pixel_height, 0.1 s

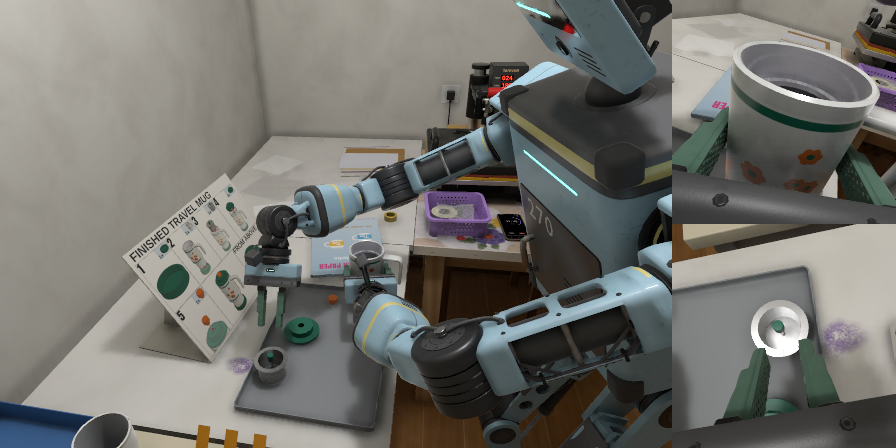R -163 638 699, -9 83 -54, -99 -1 15, 27. L 47 636 864, -3 19 98, 100 0 3, 83. Base. Camera 755, -2 51 86, 100 4 0

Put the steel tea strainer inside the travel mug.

R269336093501498499500 L366268121500500500490 B500500500
